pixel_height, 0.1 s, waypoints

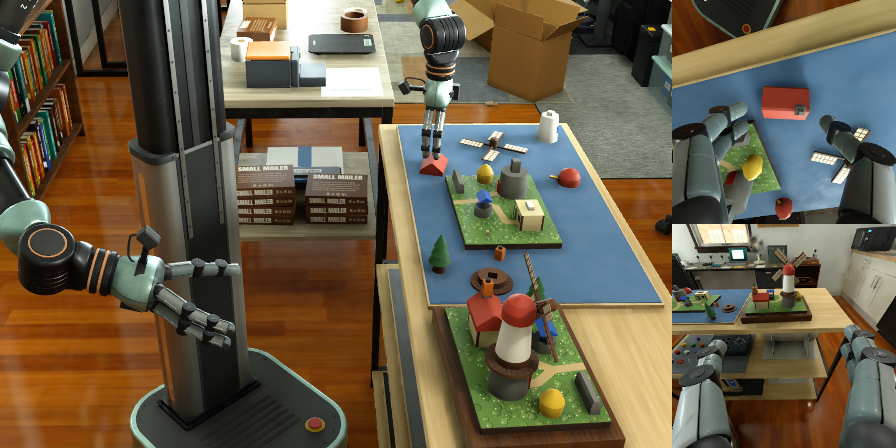R -146 672 872, 96 29 2, 4 -3 -100, 126, tips 0 -75 146, 12 74 147, -12 74 147. L 213 785 1571, 0 100 0, 26 0 96, 80, tips 0 49 146, 12 -48 147, -12 -48 147. Base. Camera 862, 0 53 85, 100 0 0

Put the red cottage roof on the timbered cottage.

R225299190 L434143070500499498501t500500500i500499500m500500500 B500501499
